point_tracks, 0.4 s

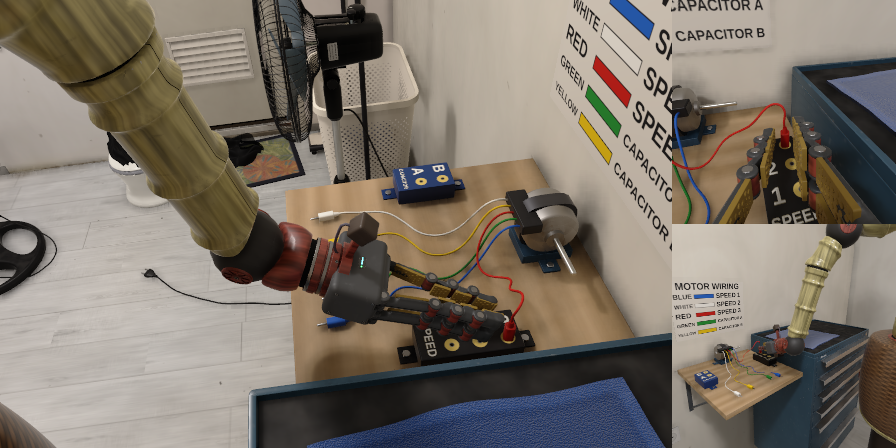R 166 102 653, 96 28 8, -14 68 -72, 21. Camera 618, -9 -71 -70
0: (379.5, 283.1, 0.643)
1: (477.4, 297.8, 0.667)
2: (478.7, 325.9, 0.638)

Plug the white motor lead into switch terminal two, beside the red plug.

0: (357.5, 206.9, 0.651)
1: (434.8, 250.9, 0.700)
2: (433.5, 273.9, 0.669)
